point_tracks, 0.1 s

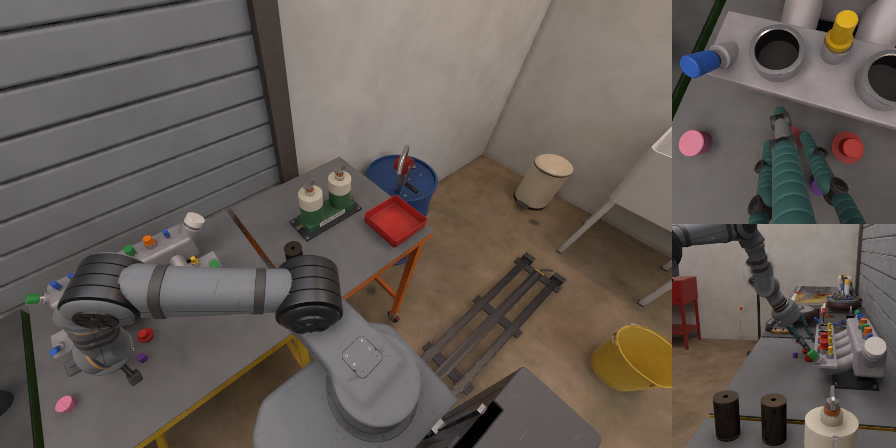R -605 348 797, -53 37 76, -6 -91 41, 41. Base. Camera 1711, 0 -65 -76
0: (106.8, 350.8, 0.706)
1: (106.1, 365.6, 0.784)
2: (111.9, 340.8, 0.809)
base: (0.000, 0.000, 0.000)

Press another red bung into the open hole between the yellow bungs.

0: (106.8, 350.8, 0.706)
1: (107.9, 357.3, 0.792)
2: (109.9, 348.7, 0.801)
base: (0.000, 0.000, 0.001)
